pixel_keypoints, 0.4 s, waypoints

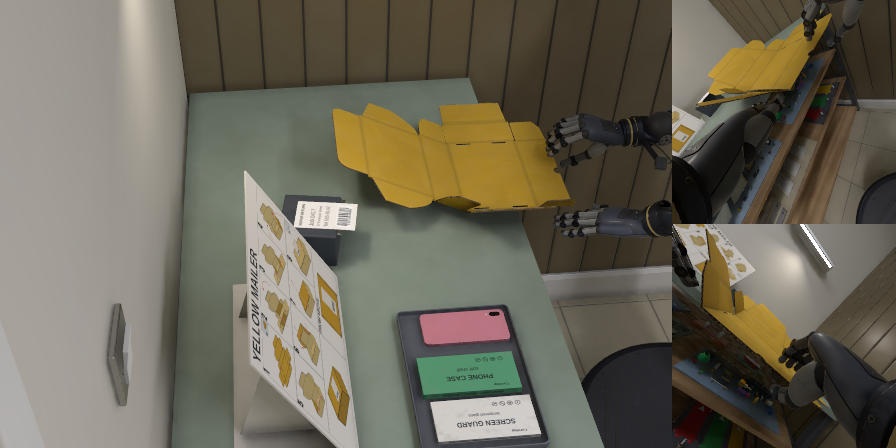R 477 -144 2005, -74 48 47, -67 -45 -59, 36, tips 15 22 124, 21 72 125, 4 72 126, -12 73 122, -27 75 109. L 524 48 1829, -13 68 72, 80 50 -33, 28, tips 55 -104 74, 26 -140 101, 4 -153 102, -18 -145 97, -40 -122 87. Base. Camera 2017, -1 -76 -65

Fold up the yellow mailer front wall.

R751359502707409498698394502t500507500i500492500m500490500r500492500l500492500 L788472500779546500754525501t500500500i500497496m500500499l500498497 B500500500
